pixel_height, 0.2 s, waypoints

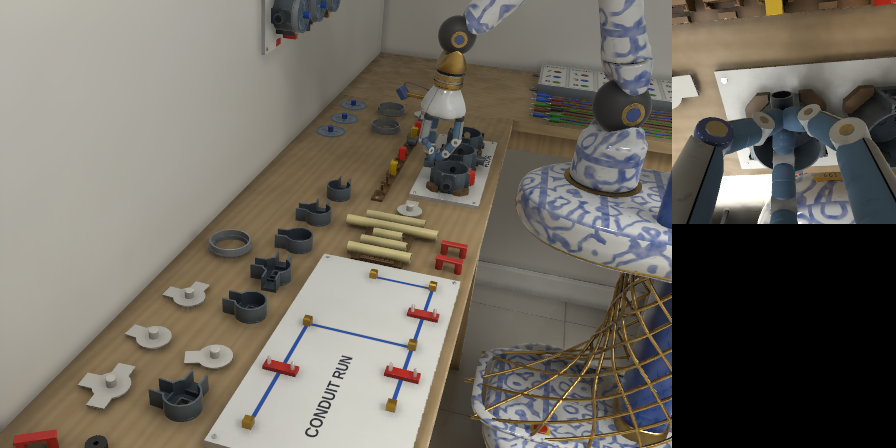R 235 580 1365, -6 100 0, 79 5 61, 0, tips 0 -7 145, 6 2 145, -8 4 146. Base. Camera 655, 2 49 87, 100 -5 0

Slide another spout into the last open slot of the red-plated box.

R433154072500499498500t500499501i500500500 B500499500
